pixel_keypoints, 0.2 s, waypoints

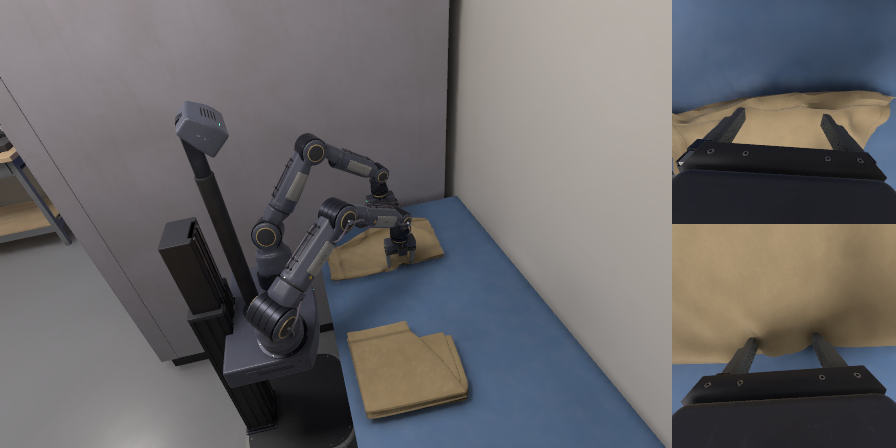R 249 147 1502, 13 75 65, 98 -21 5, 80. L 196 -20 1641, 14 80 58, 98 -21 5, 110. Base. Camera 1049, -14 -80 -58

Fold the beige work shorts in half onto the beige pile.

R562522500551559500574552500 L543456500559487500531496500 B500500500
